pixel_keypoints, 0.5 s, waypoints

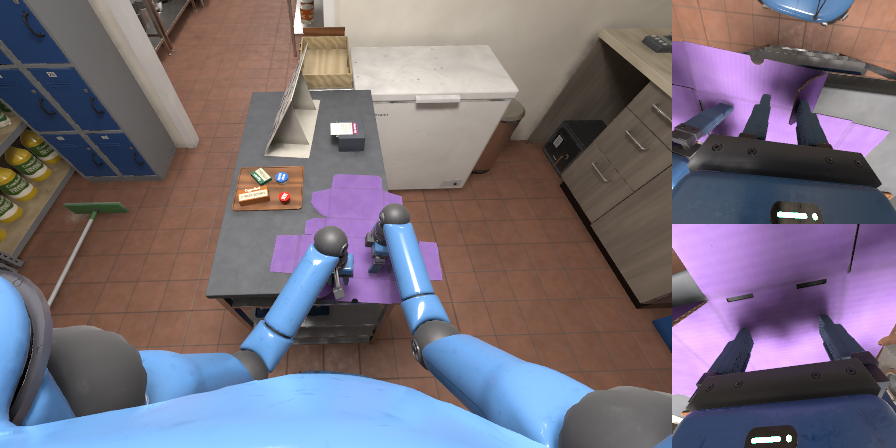R 120 104 916, -14 54 83, -5 83 -55, 93. L 5 161 821, 7 54 84, -100 0 9, 38. Base. Camera 837, 0 -55 -83

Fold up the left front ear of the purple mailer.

R546522513535524514536575508 L502565554496588548515589547 B500501500
